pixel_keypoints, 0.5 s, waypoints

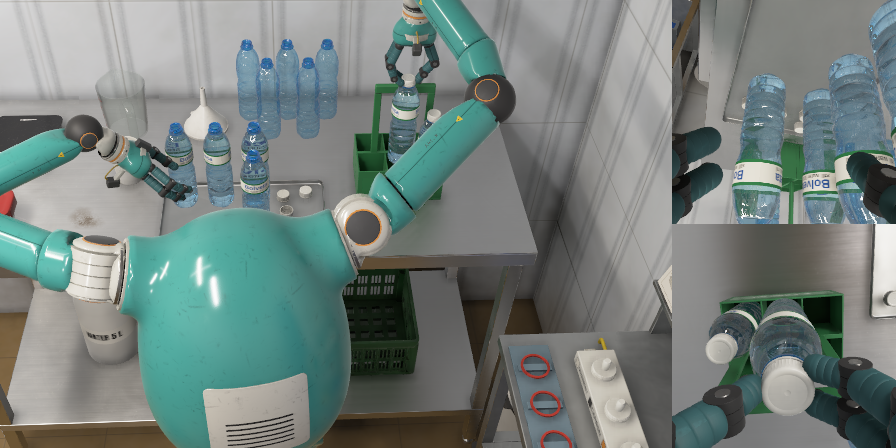R 158 -314 1789, -3 70 71, -100 1 -5, 21, tips 0 -19 144, 12 19 145, -12 18 145. L -337 -96 1773, 64 33 69, -37 -66 65, 72, tips 0 45 145, 12 -44 147, -12 -44 147. Base. Camera 1384, 3 -70 -71

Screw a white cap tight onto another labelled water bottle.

R579210501578281501567281502t500536479i500471486m500470485 L296399500337410501348454499t500501500i500500500m500500500 B499500500
